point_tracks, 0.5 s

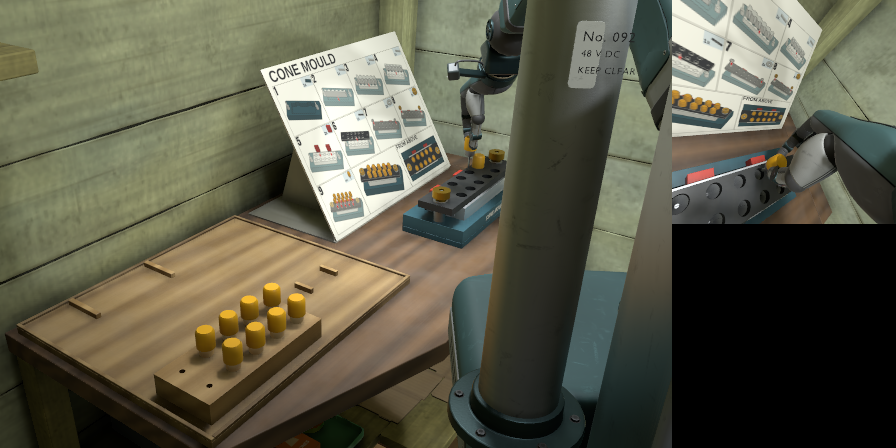R 239 -151 1190, -1 90 44, -7 -43 90, 8, tips 15 30 124, 16 62 125, 7 45 63. Base. Camera 515, 1 -90 -44
0: (476.6, 69.9, 1.137)
1: (471.9, 140.2, 1.177)
2: (467.9, 135.1, 1.202)
3: (0.015, 0.030, 0.124)
4: (0.016, 0.062, 0.125)
5: (0.007, 0.045, 0.063)
base: (0.000, 0.000, 0.000)

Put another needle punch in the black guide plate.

0: (477.2, 79.3, 1.143)
1: (471.8, 148.1, 1.187)
2: (468.9, 144.3, 1.205)
3: (0.016, 0.042, 0.121)
4: (0.018, 0.049, 0.121)
